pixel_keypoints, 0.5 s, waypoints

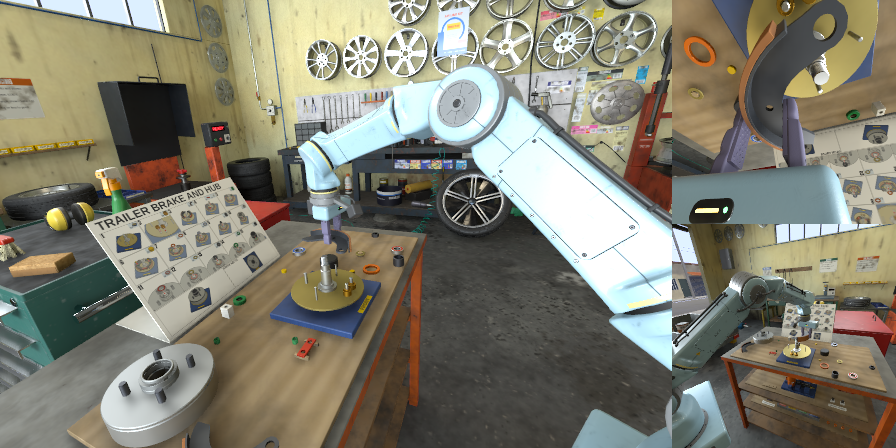R -17 33 724, 8 93 35, -55 33 -76, 33. Base. Camera 451, -8 -93 -36

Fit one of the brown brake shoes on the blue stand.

R489477523496541519491553527 B500500500
